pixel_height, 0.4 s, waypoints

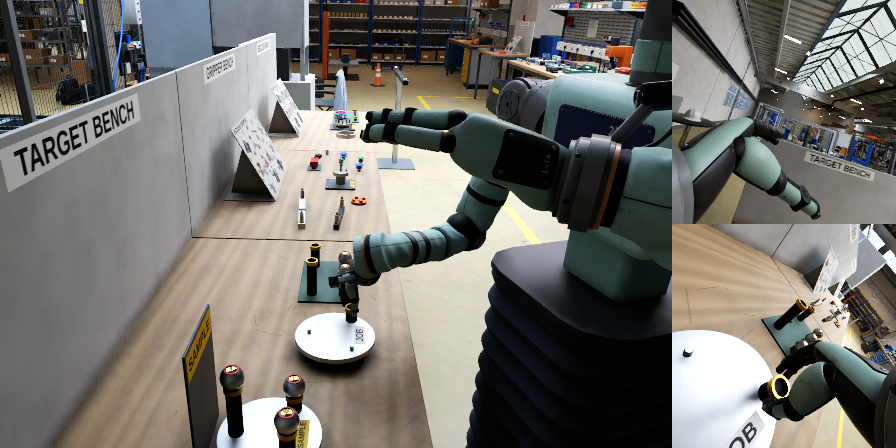R 43 609 975, 0 100 0, -24 0 97, 35, tips 12 15 104, 20 63 105, 6 63 105. L 74 103 420, -46 23 86, 85 38 36, 81, tips 13 10 103, 18 -89 104, 3 -89 105. Base. Camera 672, 1 39 92, 100 -2 0

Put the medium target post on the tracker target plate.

R345282105500483500503t501499500i500502500m500502500 L424143569500500500500 B500500500
